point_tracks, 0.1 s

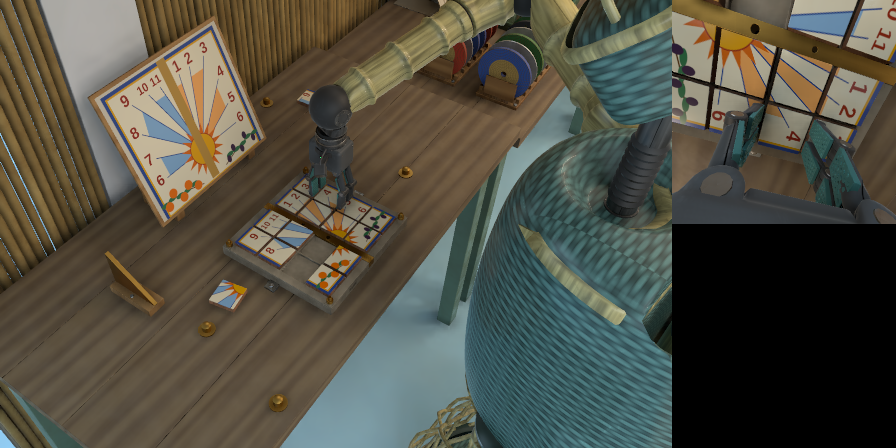R -11 -73 1479, 0 67 74, -82 -42 38, 61. Base. Camera 1095, 0 -67 -74
0: (330.1, 149.1, 1.390)
1: (345.3, 197.4, 1.464)
2: (315.3, 182.7, 1.494)
base: (0.000, 0.000, 0.000)

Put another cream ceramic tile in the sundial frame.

0: (330.2, 149.2, 1.390)
1: (347.3, 198.5, 1.462)
2: (313.5, 181.9, 1.496)
